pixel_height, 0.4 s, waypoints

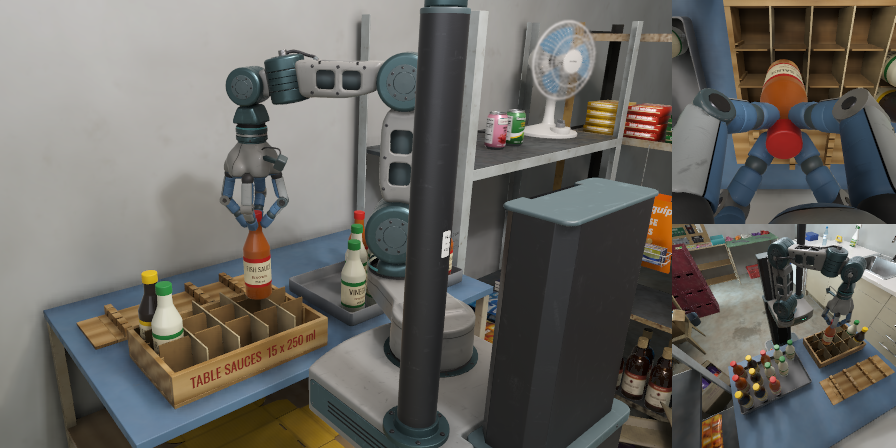R -157 347 1044, 0 100 1, -100 0 9, 19, tips 0 -19 155, 19 0 155, 0 19 155, -19 0 155. Base. Camera 613, 0 32 95, 100 -1 0

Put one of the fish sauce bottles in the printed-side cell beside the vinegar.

R199242268499500500485t500525485i462500472m500461470r539500471
